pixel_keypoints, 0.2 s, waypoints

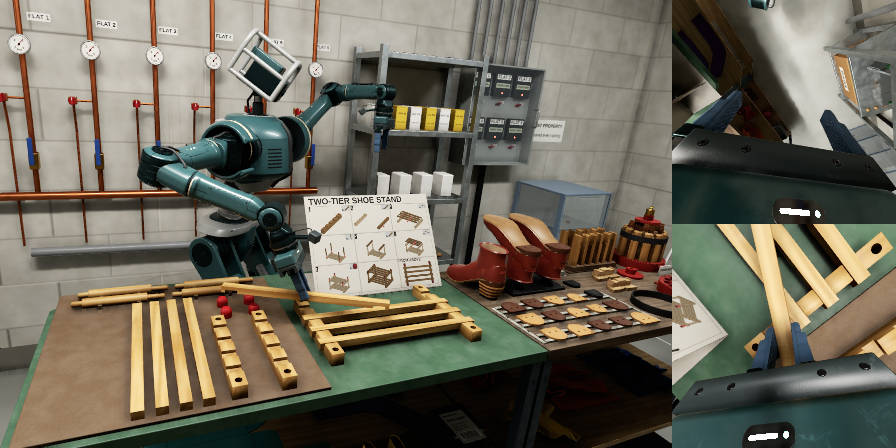R -77 171 1147, 35 91 23, -9 28 -96, 21. L 175 -299 1805, -7 96 28, 33 -25 91, 110. Base. Camera 578, 7 -96 -28

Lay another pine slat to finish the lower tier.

R470533519487592515488598533 L546338500
